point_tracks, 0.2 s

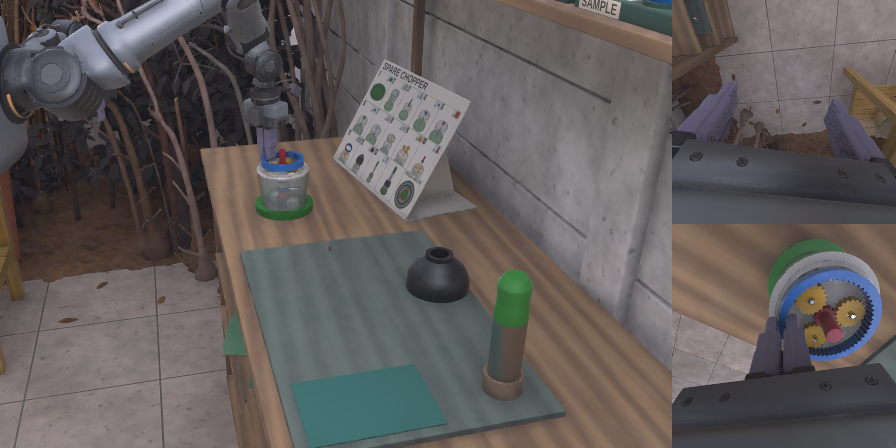R -158 -166 1644, 0 90 44, 82 25 -52, 8. L -667 -285 1859, 0 89 45, -100 -1 3, 94. Base. Camera 716, 0 -89 -45
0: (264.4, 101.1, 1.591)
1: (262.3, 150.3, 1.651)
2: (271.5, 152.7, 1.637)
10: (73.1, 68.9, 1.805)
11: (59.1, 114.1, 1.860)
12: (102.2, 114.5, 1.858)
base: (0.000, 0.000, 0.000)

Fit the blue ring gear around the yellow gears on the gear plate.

0: (264.5, 101.5, 1.591)
1: (263.6, 150.9, 1.649)
2: (270.3, 152.6, 1.639)
